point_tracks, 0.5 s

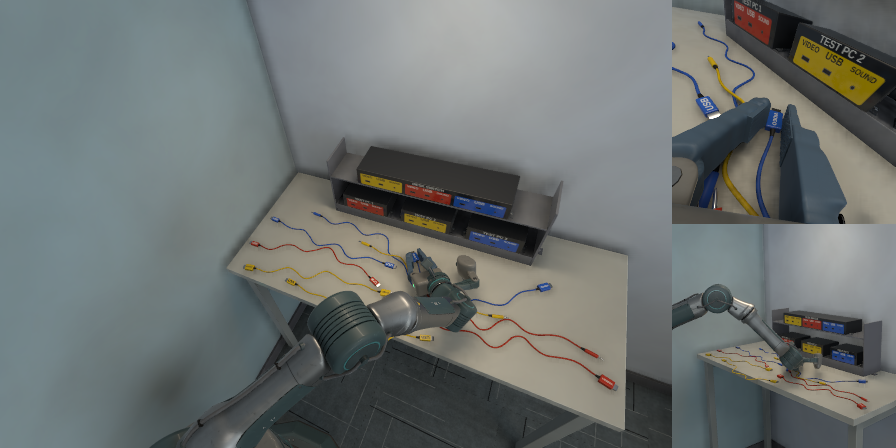R 250 94 1086, -16 -48 86, 97 -25 4, 19. Base. Camera 945, -13 -63 -77
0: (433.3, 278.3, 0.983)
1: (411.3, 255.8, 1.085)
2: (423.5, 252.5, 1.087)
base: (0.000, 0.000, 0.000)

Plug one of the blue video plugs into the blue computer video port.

0: (434.1, 276.8, 0.973)
1: (415.1, 253.7, 1.077)
2: (421.6, 252.0, 1.078)
